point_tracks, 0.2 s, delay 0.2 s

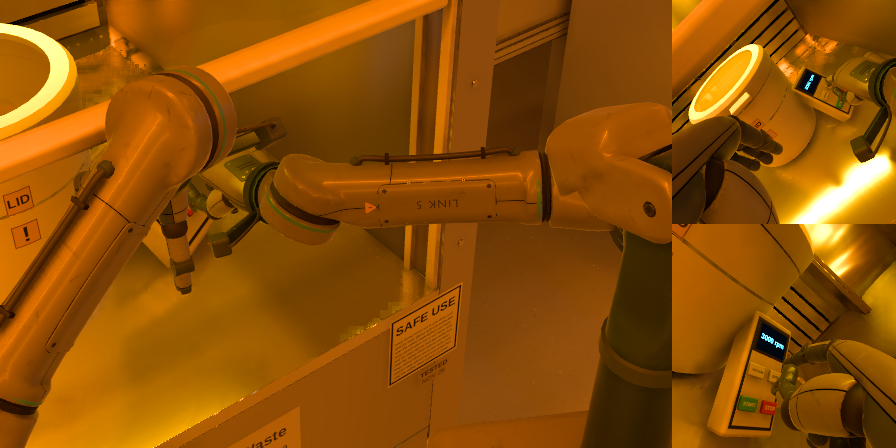R -143 -12 1283, -25 47 85, -52 -80 30, 0, tips 33 78 94, 29 110 116, 6 29 74, -8 26 68, -19 28 64. L -165 17 1010, 0 77 63, 55 53 -64, 93, tips 15 10 122, 21 -103 119, 4 -105 123, -13 -106 119, -28 -102 98. Camera 1835, 0 -77 -63
0: (228.2, 157.8, 1.182)
1: (214.8, 219.3, 1.280)
2: (206.4, 205.4, 1.286)
3: (0.033, 0.078, 0.094)
4: (0.029, 0.110, 0.116)
5: (0.006, 0.029, 0.074)
6: (-0.008, 0.026, 0.068)
7: (-0.019, 0.028, 0.064)
10: (136.9, 131.9, 0.934)
11: (181.3, 276.6, 0.974)
12: (124.8, 209.0, 1.046)
13: (0.015, 0.010, 0.122)
14: (0.021, -0.103, 0.119)
15: (0.004, -0.105, 0.123)
16: (-0.013, -0.106, 0.119)
17: (-0.028, -0.102, 0.098)

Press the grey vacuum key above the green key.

0: (208.7, 179.5, 1.216)
1: (197.1, 237.9, 1.315)
2: (189.0, 224.2, 1.321)
7: (-0.018, 0.028, 0.065)
10: (136.2, 131.8, 0.935)
11: (180.6, 276.5, 0.974)
12: (124.3, 209.0, 1.047)
